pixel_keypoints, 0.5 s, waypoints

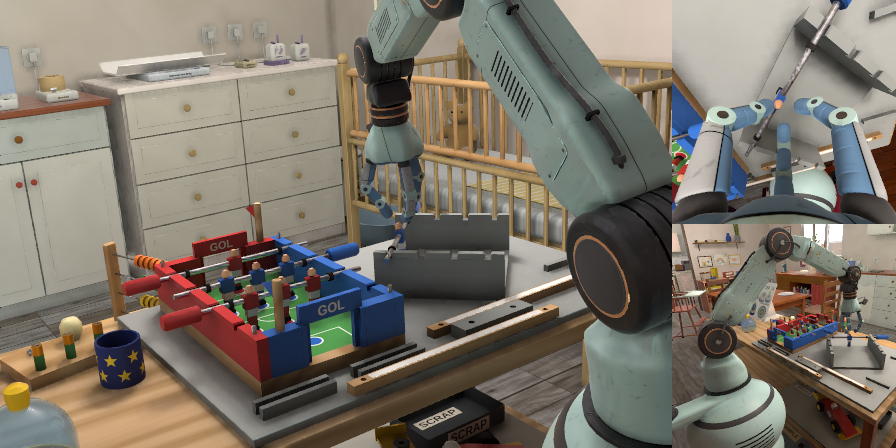R 106 -24 1314, 14 92 37, 97 -4 -25, 28, tips 0 -22 146, 19 11 147, -19 11 147. Base. Camera 489, -7 -95 -29

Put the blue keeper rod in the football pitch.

R550406510551511508576506508i500500500m500500500
